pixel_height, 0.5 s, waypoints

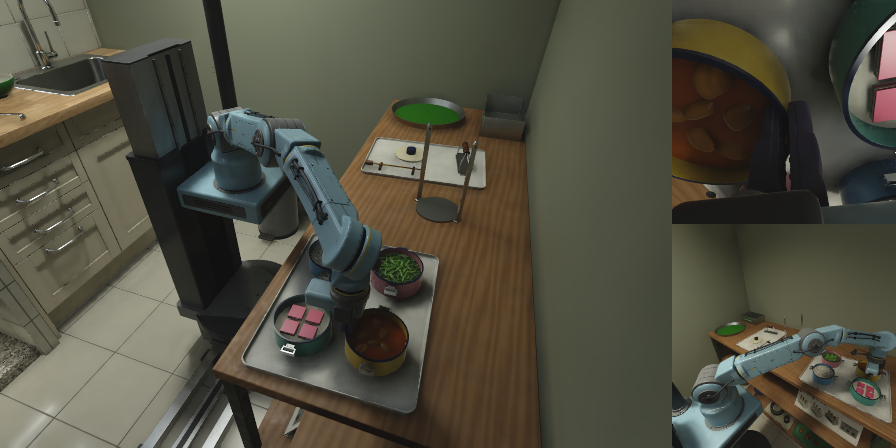R 22 595 458, -1 100 0, -95 -1 31, 3. Camera 659, 0 61 79, 100 0 0

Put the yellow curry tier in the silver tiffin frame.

R352274190499497498497
